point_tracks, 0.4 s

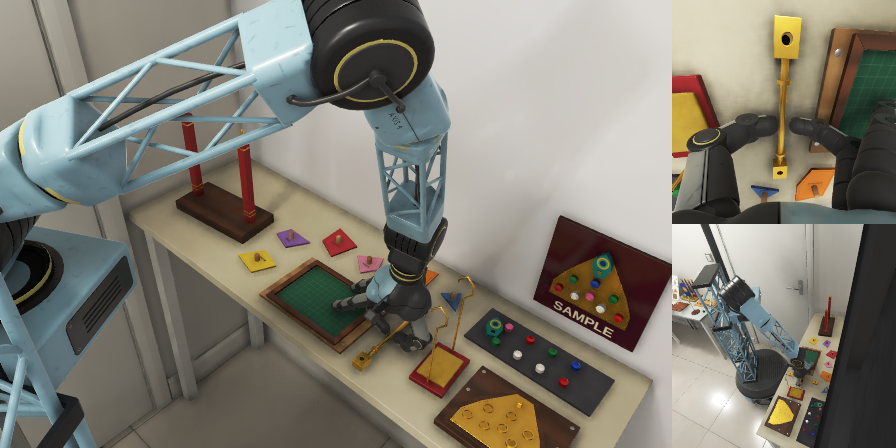R 108 218 1142, -8 74 67, -72 -51 47, 12, tips 0 -19 157, 30 121 161, 0 17 160, -30 125 157. Camera 1635, 1 -79 -61
0: (399.8, 293.6, 1.062)
1: (396.4, 338.9, 1.134)
2: (383.8, 329.1, 1.149)
3: (0.000, -0.019, 0.157)
4: (0.030, 0.121, 0.161)
5: (0.000, 0.017, 0.160)
6: (-0.030, 0.125, 0.157)

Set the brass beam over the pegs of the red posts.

0: (399.5, 294.3, 1.063)
1: (394.6, 338.4, 1.137)
2: (384.8, 330.7, 1.148)
4: (0.030, 0.124, 0.157)
5: (0.000, 0.009, 0.160)
6: (-0.030, 0.124, 0.157)
